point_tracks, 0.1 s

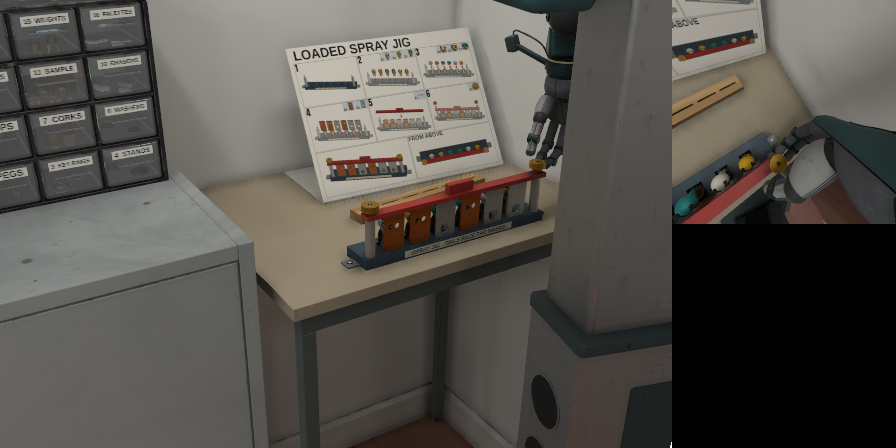R 344 -119 1262, -41 91 -5, 57 29 76, 38, tips 15 20 125, 24 73 125, 7 74 125. Base. Camera 551, -2 -91 -42
0: (564.6, 89.5, 1.268)
1: (530.6, 146.8, 1.240)
2: (543.1, 159.3, 1.284)
3: (0.015, 0.020, 0.125)
4: (0.024, 0.073, 0.125)
5: (0.007, 0.074, 0.125)
base: (0.000, 0.000, 0.000)

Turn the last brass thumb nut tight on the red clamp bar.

0: (580.7, 94.6, 1.236)
1: (527.7, 147.4, 1.251)
2: (544.6, 159.6, 1.270)
4: (0.023, 0.068, 0.125)
5: (0.007, 0.070, 0.124)
